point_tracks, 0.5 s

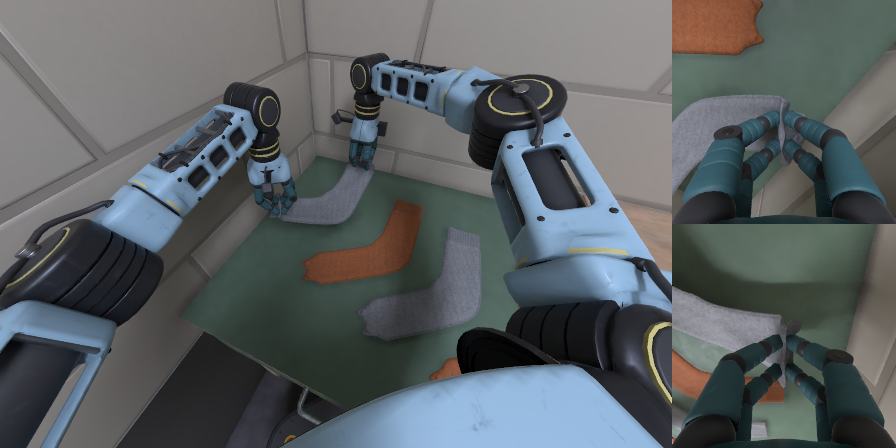R 74 -175 655, 0 66 75, 39 -70 60, 0, tips 19 -7 131, 19 8 131, -19 8 132, -19 -8 132. L -136 -47 544, 0 66 76, -98 14 -12, 0, tips 18 6 131, 19 -10 132, -19 -8 132, -19 7 132. Base. Head -24 49. Camera 627, 0 -66 -75
0: (365.2, 119.6, 0.564)
1: (359.9, 163.4, 0.649)
2: (362.2, 159.7, 0.661)
3: (0.019, -0.007, 0.131)
4: (0.019, 0.008, 0.131)
5: (-0.019, 0.008, 0.132)
6: (-0.019, -0.008, 0.132)
10: (266.2, 159.5, 0.454)
11: (273.4, 203.8, 0.543)
12: (282.0, 202.7, 0.546)
13: (0.018, 0.006, 0.131)
14: (0.019, -0.010, 0.132)
15: (-0.019, -0.008, 0.132)
16: (-0.019, 0.007, 0.132)
base: (0.000, 0.000, 0.000)
head: (-0.420, 0.852)

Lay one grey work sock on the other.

0: (365.9, 119.6, 0.564)
1: (360.4, 163.4, 0.648)
2: (362.7, 159.7, 0.660)
3: (0.019, 0.023, 0.111)
4: (0.019, -0.034, 0.096)
5: (-0.019, -0.036, 0.095)
6: (-0.019, 0.034, 0.096)
10: (267.0, 159.4, 0.453)
11: (274.0, 203.7, 0.542)
12: (282.6, 202.7, 0.545)
13: (0.018, -0.024, 0.110)
14: (0.019, 0.034, 0.096)
15: (-0.019, 0.035, 0.095)
16: (-0.019, -0.036, 0.094)
base: (-0.057, 0.003, -0.125)
